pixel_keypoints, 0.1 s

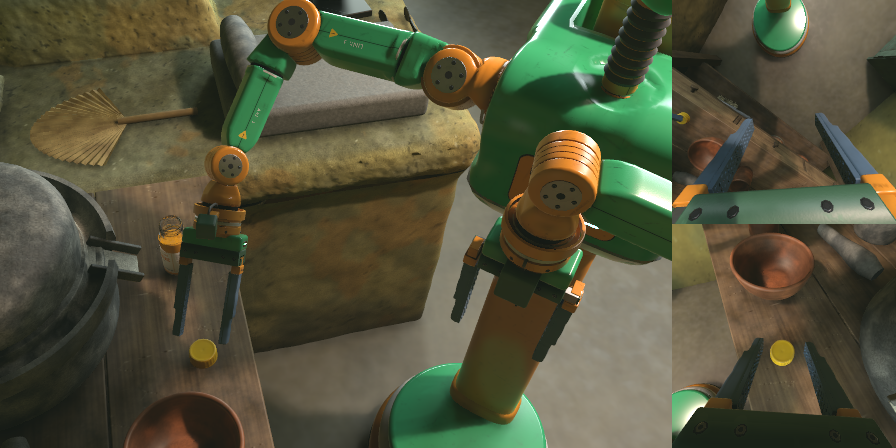R -184 145 960, -16 98 8, -98 -17 9, 53. L 171 110 733, -5 66 75, 87 40 -29, 80. Camera 881, 5 -66 -75

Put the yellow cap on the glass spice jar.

R380546514391679514341665513 L691548500707687500618624500
